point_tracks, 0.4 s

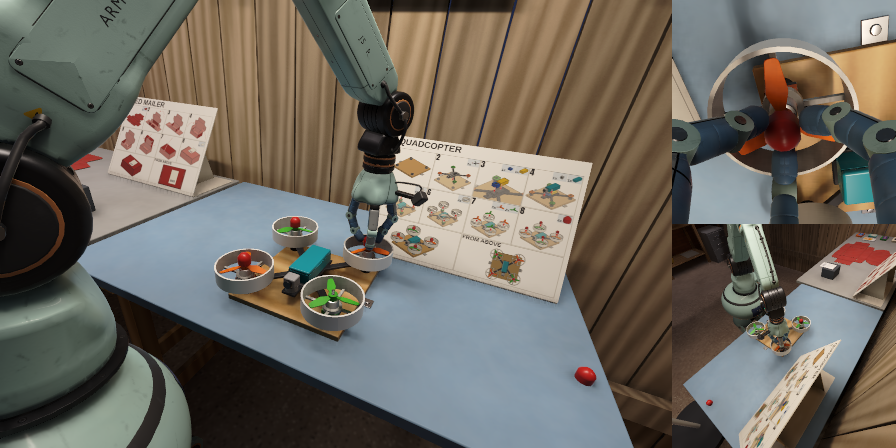R 70 30 652, -6 89 45, -91 14 -40, 24, tips 0 -20 146, 17 10 147, -17 10 146. Base. Camera 406, 7 -89 -45
0: (375.3, 183.2, 0.599)
1: (377.4, 235.9, 0.661)
2: (359.4, 239.2, 0.644)
3: (0.000, -0.020, 0.146)
4: (0.017, 0.010, 0.147)
5: (-0.017, 0.010, 0.146)
base: (0.000, 0.000, 0.000)

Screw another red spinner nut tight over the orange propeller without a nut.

0: (376.0, 182.9, 0.598)
1: (374.9, 236.4, 0.657)
2: (363.5, 238.2, 0.647)
3: (0.000, -0.016, 0.146)
4: (0.013, 0.008, 0.145)
5: (-0.013, 0.007, 0.146)
